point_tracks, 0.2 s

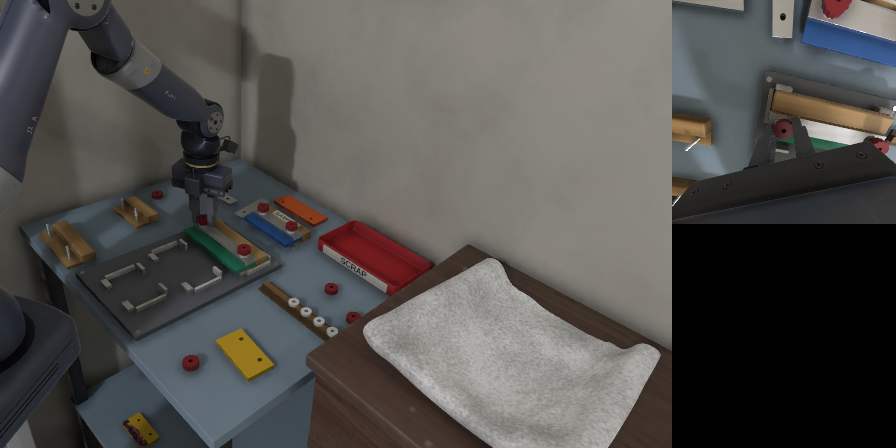R -278 -13 1084, -11 84 53, 97 21 -15, 25. Camera 652, 10 -84 -53
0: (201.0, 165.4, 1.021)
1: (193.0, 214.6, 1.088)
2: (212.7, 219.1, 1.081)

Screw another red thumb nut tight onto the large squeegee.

0: (201.4, 165.3, 1.021)
1: (200.4, 214.7, 1.089)
2: (205.9, 218.8, 1.079)
